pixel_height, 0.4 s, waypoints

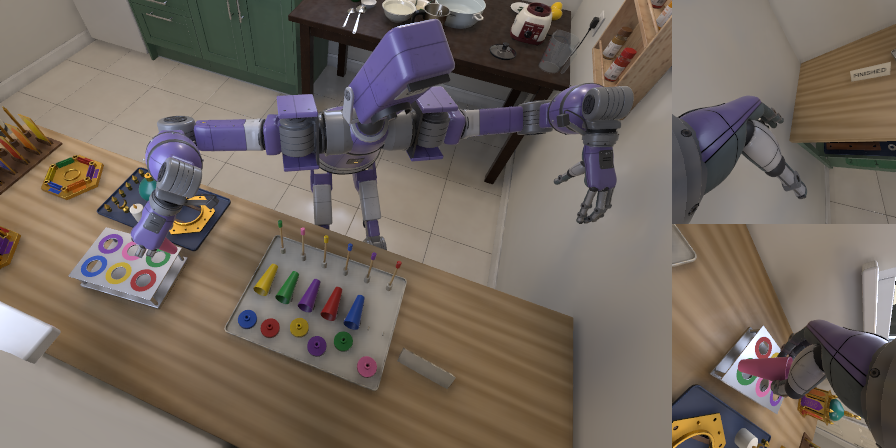R -400 750 453, -46 82 35, -34 21 -92, 34, tips 16 23 124, 24 72 125, 7 72 125, -10 43 56. L 601 644 531, 0 100 0, -15 0 99, 96, tips 15 12 123, 21 -106 124, 4 -106 125, -13 -107 122. Base. Camera 944, 4 83 56, 100 -5 0

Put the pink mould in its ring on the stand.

R115227186491530533485t500511497i499494499m500494498r500500500 L570198300 B500500500
